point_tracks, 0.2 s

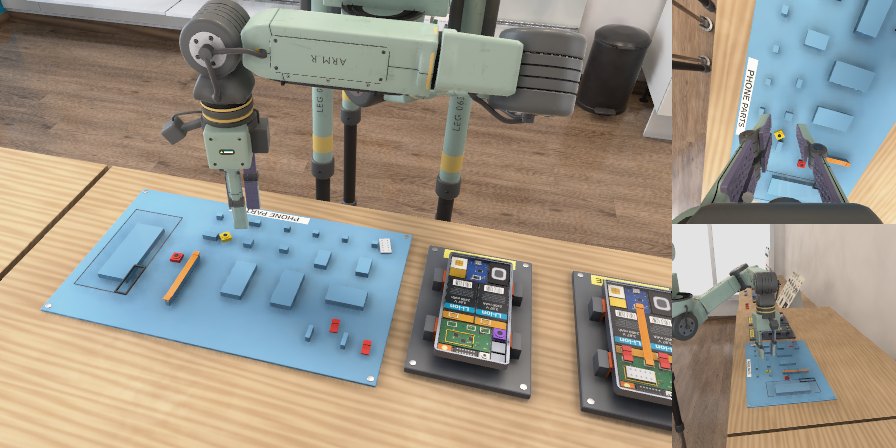R -132 -23 794, 0 76 65, 1 65 -76, 32. Camera 1433, 0 -75 -66
0: (230.5, 132.9, 0.715)
1: (243.0, 195.0, 0.813)
2: (238.8, 218.2, 0.774)

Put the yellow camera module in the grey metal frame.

0: (221.4, 131.4, 0.722)
1: (229.7, 193.2, 0.819)
2: (236.4, 215.1, 0.782)
